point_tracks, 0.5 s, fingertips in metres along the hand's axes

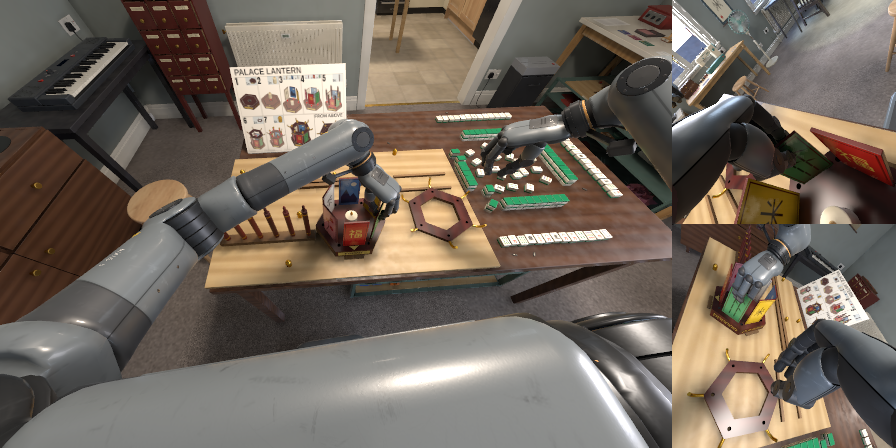R 380 -129 529, 0 52 85, -90 -38 23, 11, tips 17 33 123, 25 60 125, 6 60 124, -13 40 67. L 116 -29 606, 7 55 83, -87 -37 31, 0, tips 17 -39 123, 24 -55 125, 6 -54 125, -14 -43 56. Base. Head -8 58. Camera 645, 0 -53 -84
0: (534.3, 122.5, 0.427)
1: (502.7, 170.6, 0.526)
2: (488.8, 166.4, 0.533)
3 thumb: (0.017, 0.033, 0.123)
4 index: (0.025, 0.060, 0.125)
5 middle: (0.006, 0.060, 0.124)
6 ring: (-0.013, 0.040, 0.067)
10: (382.9, 180.7, 0.506)
11: (374.5, 210.8, 0.609)
12: (381.4, 213.4, 0.603)
13 thumb: (0.017, -0.039, 0.123)
14 index: (0.024, -0.055, 0.125)
15 middle: (0.006, -0.054, 0.125)
16 ring: (-0.014, -0.043, 0.056)
base: (0.000, 0.000, 0.000)
head: (-0.145, 1.006)

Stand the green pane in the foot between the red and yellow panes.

0: (534.3, 122.4, 0.426)
1: (502.5, 170.6, 0.525)
2: (488.8, 166.4, 0.532)
4 index: (0.024, 0.060, 0.125)
10: (382.4, 181.1, 0.506)
11: (372.8, 210.6, 0.611)
12: (382.3, 214.2, 0.602)
13 thumb: (0.017, -0.034, 0.123)
14 index: (0.024, -0.060, 0.125)
15 middle: (0.006, -0.059, 0.125)
16 ring: (-0.013, -0.043, 0.056)
